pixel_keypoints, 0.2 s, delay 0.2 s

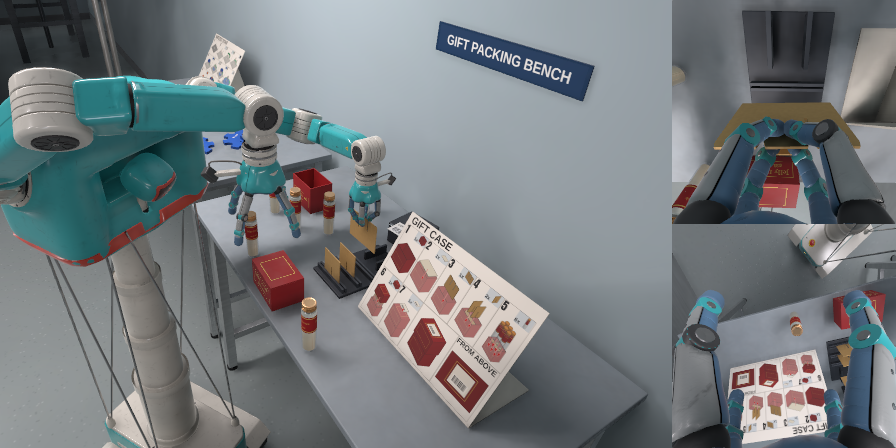R -136 -7 900, -4 83 56, 48 -47 74, 126, tips 0 -73 123, 72 0 123, 0 72 123, -72 0 123. L 76 -9 1348, -3 83 56, 97 15 -17, 4, tips 0 8 122, 8 0 124, 0 -9 123, -9 0 123. Base. Camera 916, 4 -83 -56

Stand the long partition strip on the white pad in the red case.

R424407500403522500449467500t500500500 L525395489525454490520453489t500495497i490500495m500508496r509500495 B500500500
